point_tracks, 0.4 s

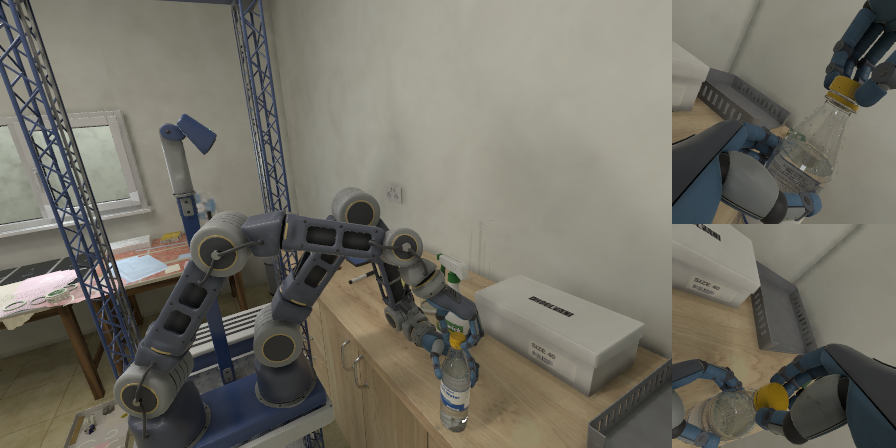R 239 221 615, 10 95 29, 92 3 -39, 23, tips 13 21 104, 19 57 106, 3 57 105, -10 50 102. L 246 313 648, -17 47 -87, -97 5 22, 47, tips 15 -10 105, 18 -71 105, 4 -70 105, -10 -70 102. Camera 1540, -9 -95 -30
0: (457.9, 280.8, 0.579)
1: (445.3, 333.8, 0.623)
2: (468.8, 337.4, 0.606)
3: (0.013, 0.021, 0.104)
4: (0.019, 0.057, 0.106)
5: (0.003, 0.057, 0.105)
6: (-0.010, 0.050, 0.102)
10: (446.0, 329.7, 0.752)
11: (436.8, 373.0, 0.656)
12: (471.2, 374.9, 0.641)
13: (0.015, -0.010, 0.105)
14: (0.018, -0.071, 0.105)
15: (0.004, -0.070, 0.105)
16: (-0.010, -0.070, 0.102)

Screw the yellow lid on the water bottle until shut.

0: (458.1, 280.5, 0.579)
1: (449.9, 334.0, 0.620)
2: (464.0, 336.6, 0.609)
3: (0.017, 0.057, 0.087)
4: (0.017, 0.032, 0.096)
5: (0.004, 0.044, 0.100)
6: (-0.010, 0.051, 0.102)
10: (446.0, 329.6, 0.752)
11: (440.5, 373.1, 0.654)
12: (467.3, 374.6, 0.643)
13: (0.017, -0.051, 0.091)
14: (0.017, -0.045, 0.100)
15: (0.004, -0.056, 0.102)
16: (-0.010, -0.066, 0.102)
